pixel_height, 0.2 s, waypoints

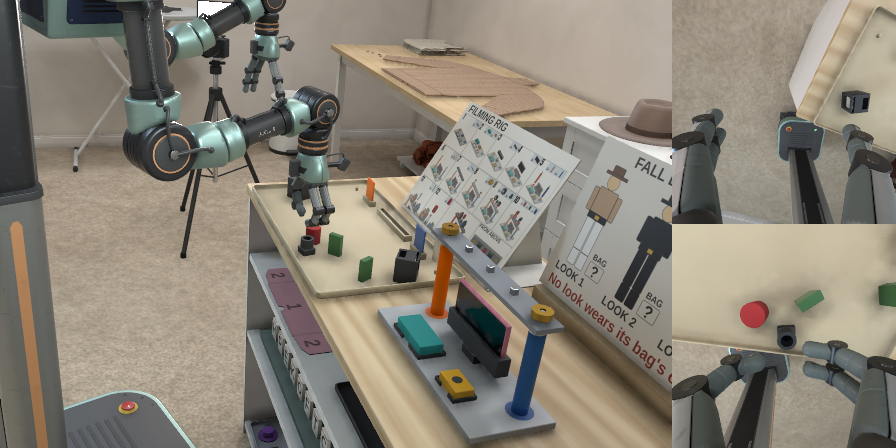R -14 568 1269, -1 100 -1, 50 0 -86, 36, tips 0 -27 129, 12 26 130, -12 26 131. L -148 426 1722, 0 100 0, 61 0 -79, 126, tips 0 75 145, 12 -74 147, -12 -74 147. Base. Camera 643, 3 41 91, 100 -8 0

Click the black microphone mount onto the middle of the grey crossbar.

R307220075500500500499t500501500i500500500m500500500 L264092217500500501500 B500499500
